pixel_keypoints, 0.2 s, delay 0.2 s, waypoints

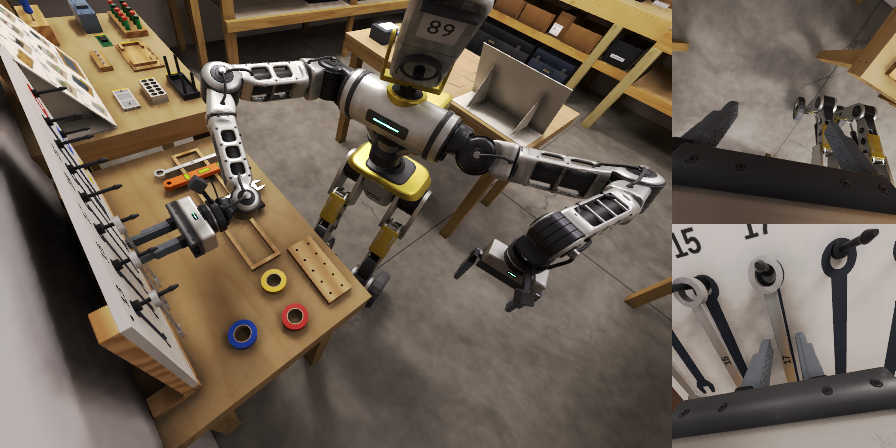R -352 46 535, -76 43 -48, -62 -69 37, 30. L 323 142 653, -16 59 79, -81 -54 24, 110. Base. Camera 760, 16 -59 -79

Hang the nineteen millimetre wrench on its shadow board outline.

R381484524 L681555500 B500500500
